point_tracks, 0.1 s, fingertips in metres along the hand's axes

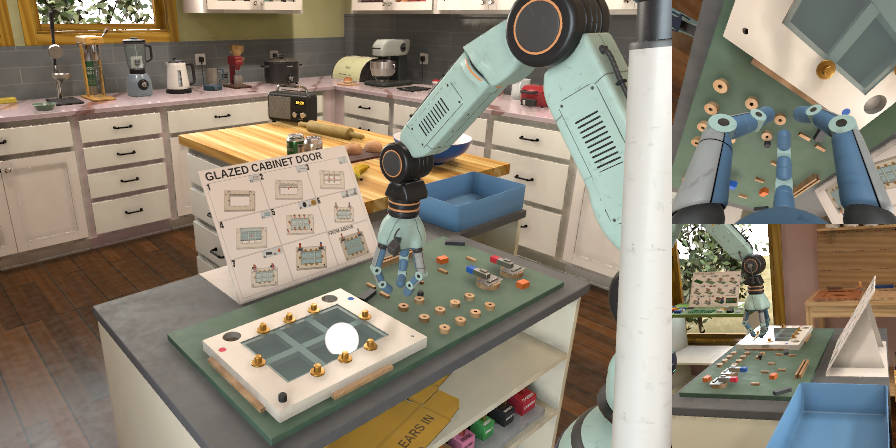R 124 120 1093, -2 94 35, -69 -26 67, 26, tips 0 -21 147, 18 10 147, -18 10 146. Base. Camera 586, 0 -94 -35
0: (401.5, 227.3, 1.051)
1: (407.1, 288.1, 1.078)
2: (389.2, 280.4, 1.108)
3 thumb: (0.000, -0.021, 0.147)
4 index: (0.018, 0.010, 0.147)
5 middle: (-0.018, 0.010, 0.146)
base: (0.000, 0.000, 0.000)

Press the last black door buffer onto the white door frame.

0: (414.4, 224.0, 1.092)
1: (419.6, 282.5, 1.120)
2: (401.8, 275.1, 1.150)
5 middle: (-0.018, 0.011, 0.146)
